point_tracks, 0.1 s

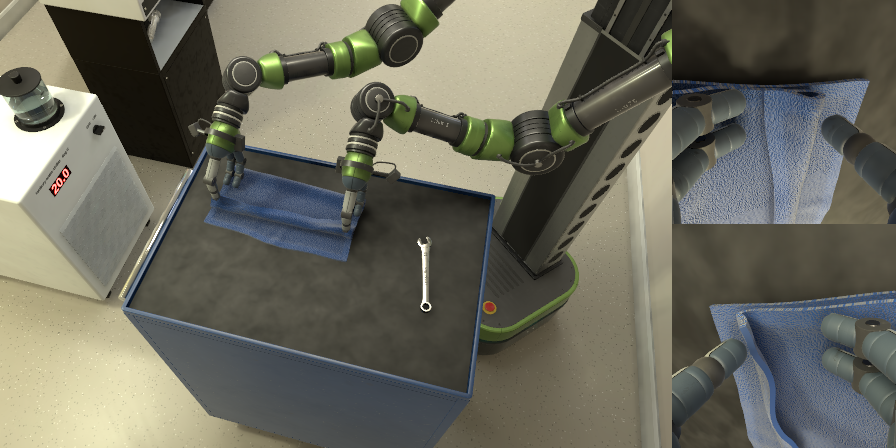R -244 -82 1148, -12 81 58, 36 -51 78, 45, tips 0 -32 145, 12 31 146, -12 31 146. L 29 -15 1104, -12 80 58, -23 55 -80, 46, tips 0 32 145, 12 -31 146, -12 -31 146. Camera 1914, 0 -55 -84
0: (222.8, 135.7, 1.078)
1: (215.0, 192.5, 1.122)
2: (230.8, 178.9, 1.173)
3: (0.000, -0.032, 0.145)
4: (0.012, 0.031, 0.146)
5: (-0.012, 0.031, 0.146)
10: (356.7, 166.2, 1.034)
11: (345.3, 224.5, 1.078)
12: (351.8, 207.6, 1.130)
13: (0.000, 0.032, 0.145)
14: (0.012, -0.031, 0.146)
15: (-0.012, -0.031, 0.146)

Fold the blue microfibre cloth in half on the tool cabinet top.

0: (222.1, 137.5, 1.075)
1: (213.6, 194.3, 1.118)
2: (229.5, 181.1, 1.169)
3: (0.000, -0.031, 0.145)
5: (-0.012, 0.030, 0.146)
10: (356.3, 168.0, 1.031)
11: (344.7, 226.5, 1.073)
12: (351.0, 210.3, 1.125)
13: (0.000, 0.031, 0.145)
14: (0.012, -0.030, 0.147)
15: (-0.012, -0.030, 0.146)
